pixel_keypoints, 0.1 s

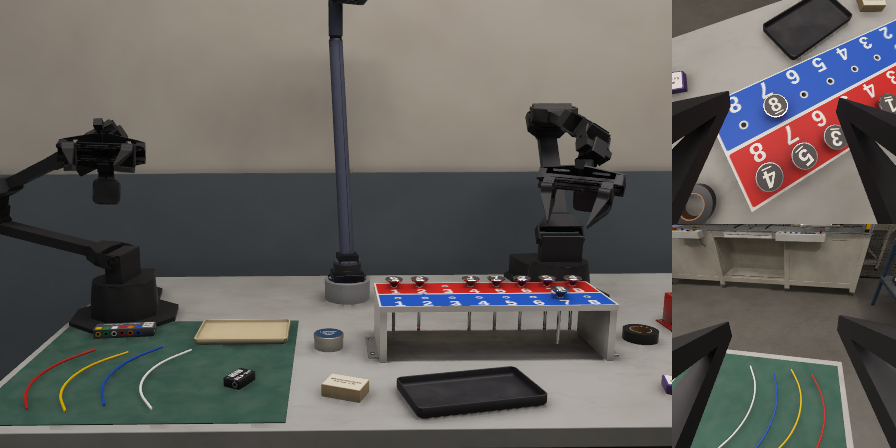R -406 -95 1121, 16 39 -91, -98 -2 -18, 66. L 411 -7 1180, -40 79 -46, -86 -13 50, 66. Camera 1291, 0 -98 -19

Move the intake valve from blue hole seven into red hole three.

R269384500 L739438486702517489752527491
